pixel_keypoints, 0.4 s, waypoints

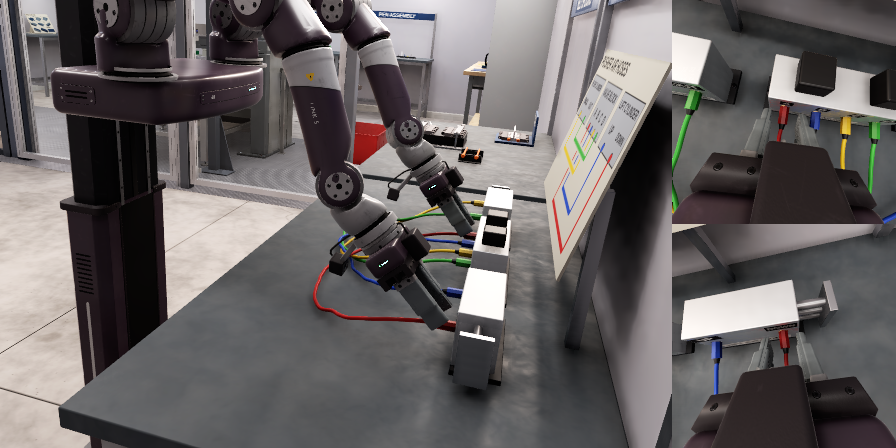R 142 122 799, 61 79 7, -29 31 -91, 36. L 260 3 1151, 56 82 10, -30 31 -90, 36. Base. Camera 449, 6 -94 -34

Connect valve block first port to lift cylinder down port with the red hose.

R522459488578550489571573488 L578379492608459492611448493 B500500500
